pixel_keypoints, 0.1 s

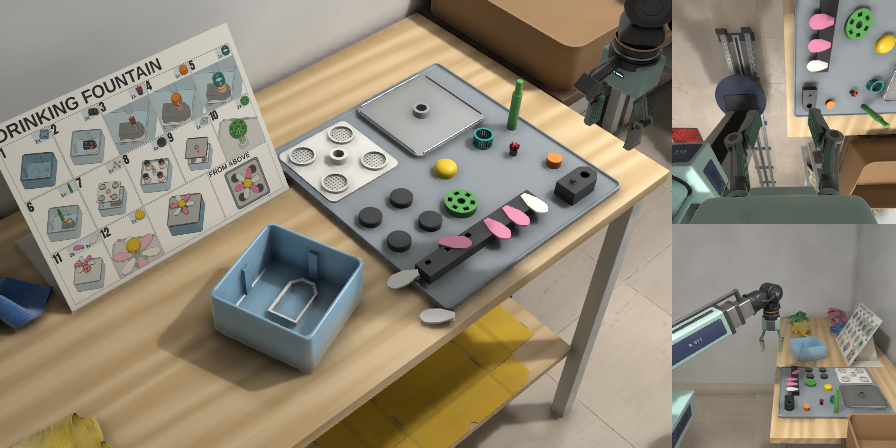R 405 -141 1342, -1 69 72, -64 -55 53, 60. Base. Camera 1109, 0 -69 -72

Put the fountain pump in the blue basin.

R792224547794339546754303543 B500500500
